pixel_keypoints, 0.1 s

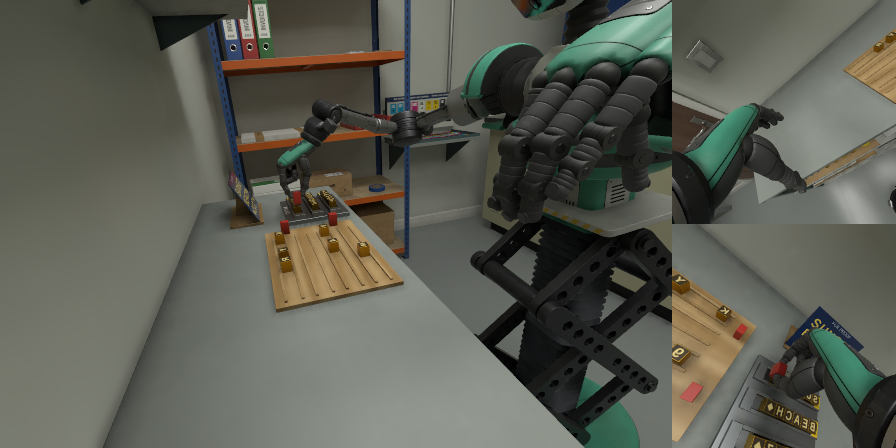R -106 -82 858, 7 93 37, -96 16 -21, 6, tips 15 31 124, 15 61 125, 7 45 64, -10 41 57, -22 41 51. L 184 -29 251, 8 92 38, 98 -15 15, 96, tips 15 12 123, 21 -106 124, 4 -106 125, -12 -107 122, -28 -104 102. Camera 317, -8 -92 -37

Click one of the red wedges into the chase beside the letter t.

R454389504463457503456458505t501515495i502485495m500501500r500501499l500501499 L772172497
